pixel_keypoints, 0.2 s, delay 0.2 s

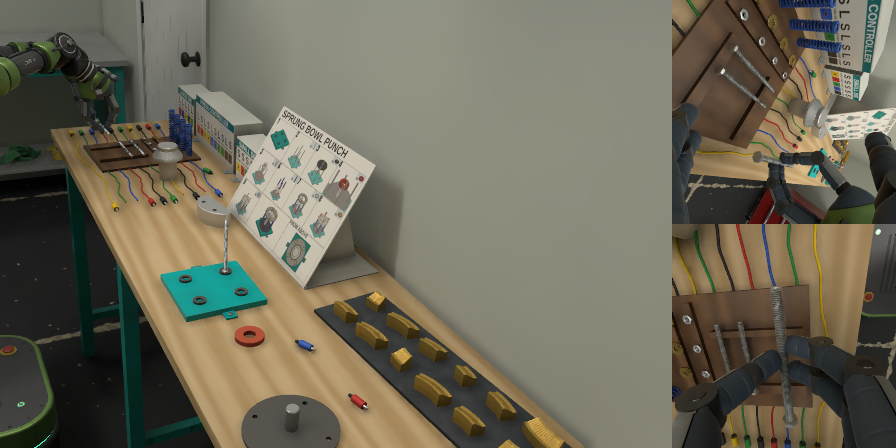R -644 -271 1926, 3 86 51, -85 29 -44, 2, tips 0 -10 144, 12 9 146, -12 9 146. L -681 -373 2023, 68 73 3, 65 -59 -47, 126, tips 0 75 145, 12 -74 147, -12 -74 147. Base. Camera 783, 9 -89 -44

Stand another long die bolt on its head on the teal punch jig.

R259291500271352499266353501t500514493i500489496m500489495 L238262500279281500254332500 B503415500
